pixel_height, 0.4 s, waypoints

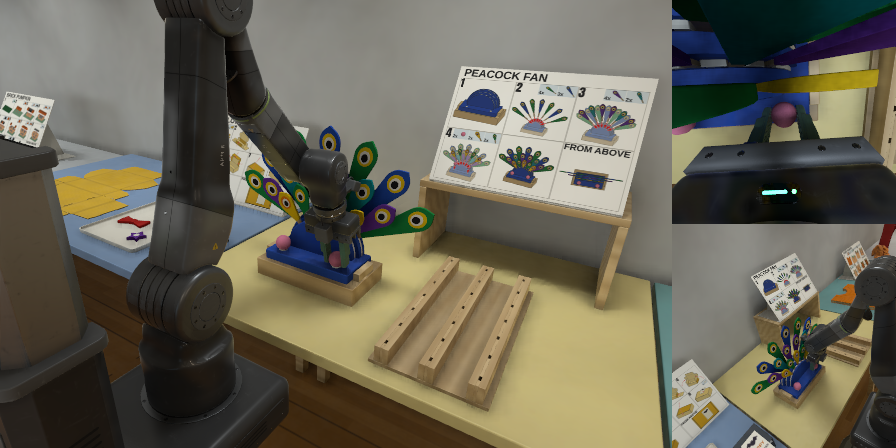R 14 465 879, 12 97 20, 85 0 -52, 34. Base. Camera 557, 1 40 92, 100 -3 0

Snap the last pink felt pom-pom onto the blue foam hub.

R336258092500500500512 B500500500
